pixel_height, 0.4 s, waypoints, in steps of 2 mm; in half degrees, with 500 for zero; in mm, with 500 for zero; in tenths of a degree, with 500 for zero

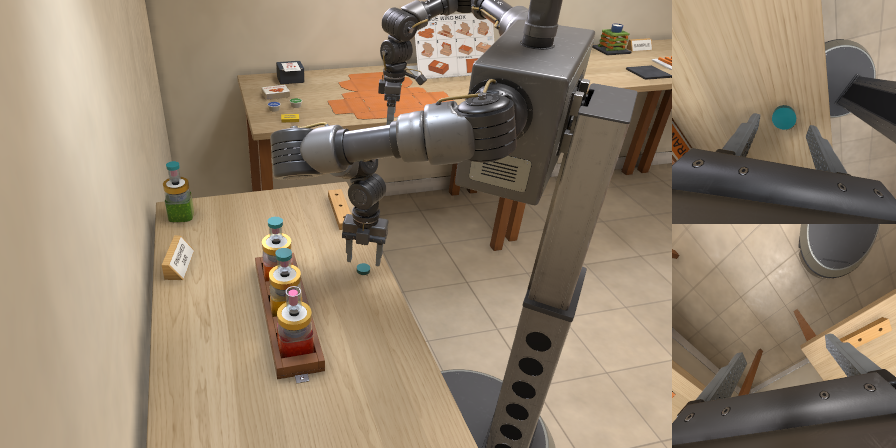R 184 741 1676, 0 100 0, -14 0 -99, 110. L 86 931 1190, 0 100 0, 98 0 -22, 65. Base. Camera 1832, 1 57 82, 100 -1 0

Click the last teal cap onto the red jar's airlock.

R390115546 L363266437501501500463 B500500500
